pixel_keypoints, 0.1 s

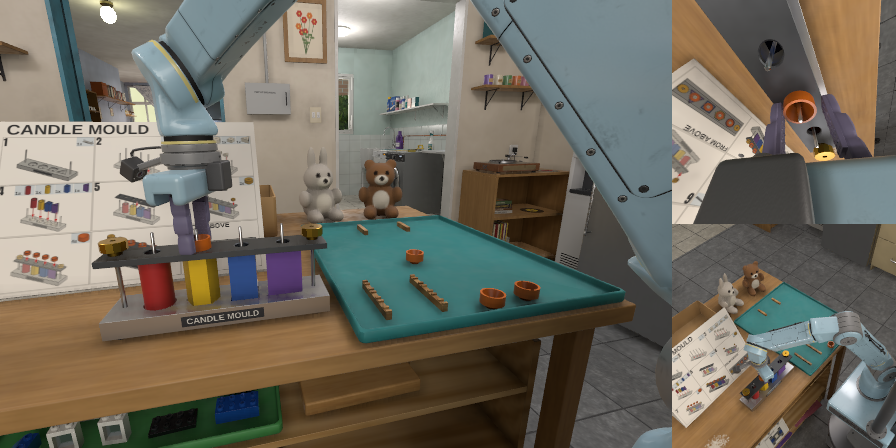R -178 13 433, 2 97 26, -2 26 -97, 38. Base. Camera 232, -1 -97 -25

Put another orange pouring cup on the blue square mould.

R355351498375484503356502492 B500500500
